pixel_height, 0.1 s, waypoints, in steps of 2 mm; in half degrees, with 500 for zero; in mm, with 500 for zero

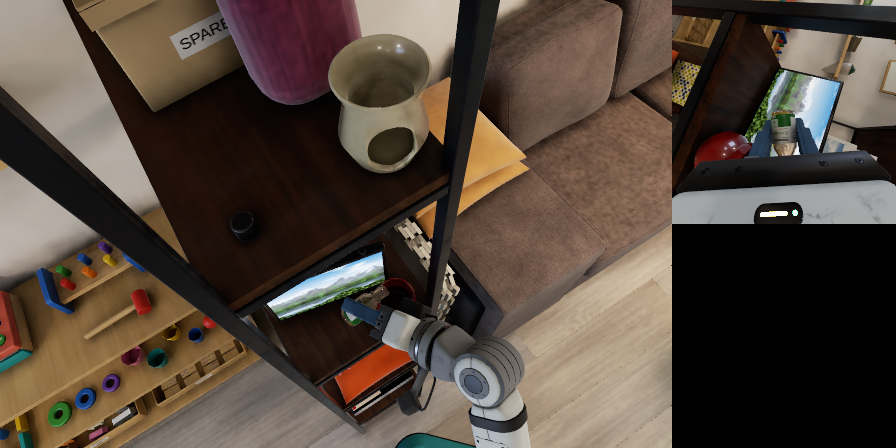R -62 735 224, -77 38 51, -46 -88 -5, 31. Camera 2023, -12 88 45, 99 13 0

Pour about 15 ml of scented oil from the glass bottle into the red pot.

R354309644512501476469
